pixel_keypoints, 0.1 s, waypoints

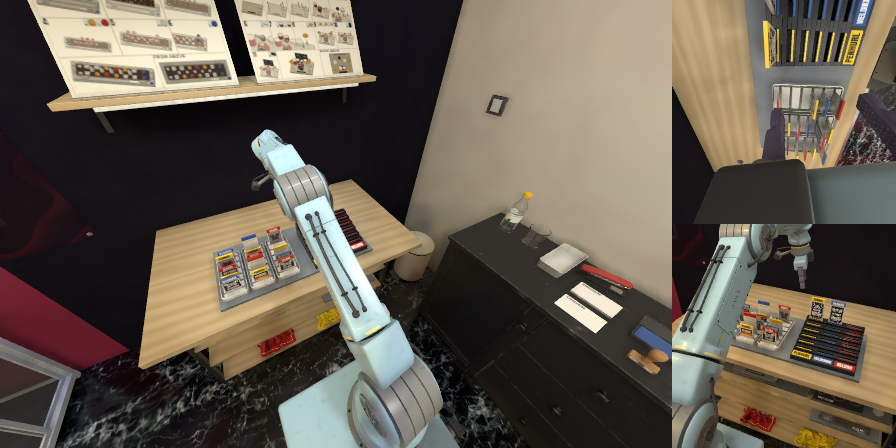R -182 -114 844, 15 66 74, 66 49 -57, 72. Base. Camera 740, 0 -76 -65

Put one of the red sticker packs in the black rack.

R428429481444460480440482457 B500500500
